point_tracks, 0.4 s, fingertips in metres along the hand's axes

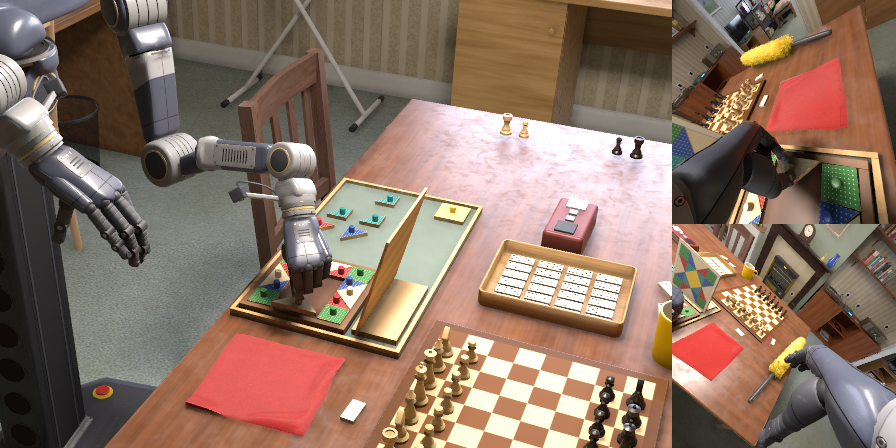R -306 23 1255, -2 86 51, 97 14 -20, 96, tips 15 -12 123, 21 106 124, 4 106 125, -13 107 122, -28 104 102. L -67 126 1705, -2 86 51, -26 -49 83, 2, tips 15 -33 124, 16 -56 125, 6 -45 65, -10 -41 59, -22 -41 53. Base. Camera 1024, 2 -86 -51
0: (89.0, 158.3, 1.194)
1: (58.4, 234.5, 1.266)
2: (140.5, 247.6, 1.243)
3 thumb: (0.015, -0.012, 0.123)
4 index: (0.021, 0.106, 0.124)
5 middle: (0.004, 0.106, 0.125)
6 ring: (-0.013, 0.107, 0.122)
7 little: (-0.028, 0.104, 0.102)
10: (296.9, 236.1, 1.644)
11: (295.5, 290.8, 1.714)
12: (298.3, 297.7, 1.696)
13 thumb: (0.015, -0.033, 0.124)
14 index: (0.016, -0.056, 0.125)
15 middle: (0.006, -0.045, 0.065)
16 ring: (-0.010, -0.041, 0.059)
17 little: (-0.022, -0.041, 0.053)
base: (0.000, 0.000, 0.000)

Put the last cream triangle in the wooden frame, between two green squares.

0: (89.1, 158.3, 1.194)
1: (58.4, 234.4, 1.266)
2: (140.6, 247.5, 1.243)
10: (296.5, 240.7, 1.648)
11: (295.1, 295.3, 1.717)
12: (297.8, 301.8, 1.700)
13 thumb: (0.016, -0.041, 0.122)
14 index: (0.017, -0.049, 0.123)
15 middle: (0.006, -0.044, 0.066)
17 little: (-0.021, -0.041, 0.053)
